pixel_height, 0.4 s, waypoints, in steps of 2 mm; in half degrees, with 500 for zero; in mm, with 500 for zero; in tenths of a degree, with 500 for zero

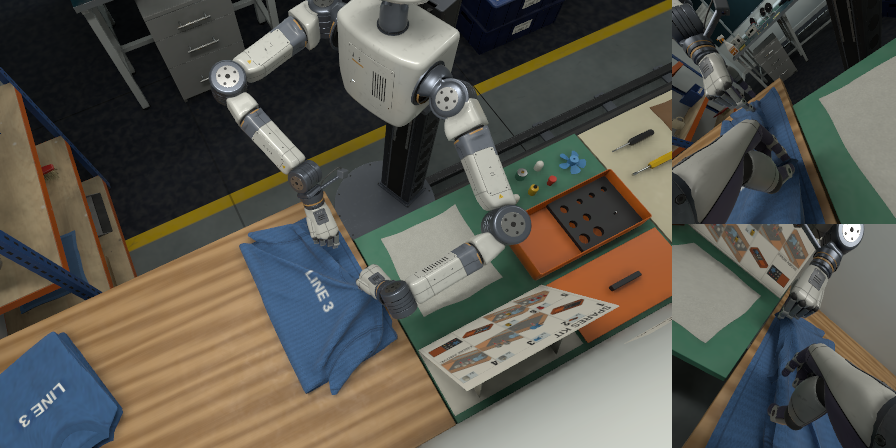R -72 1304 565, 0 100 0, 40 0 -92, 29, tips 15 17 125, 15 77 126, 7 44 74, -10 40 66, -22 39 59. L 60 1324 418, 0 100 0, 55 0 -84, 0, tips 16 -40 123, 16 -55 124, 7 -45 63, -10 -43 56, -22 -42 51. Base. Camera 2201, -4 91 42, 100 4 0

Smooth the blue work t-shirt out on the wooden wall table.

R327230455500530500511t500492500i500507500m500500500r500500500l500500501 L366292431t503472486i506527486m500500500r500500500l500500500
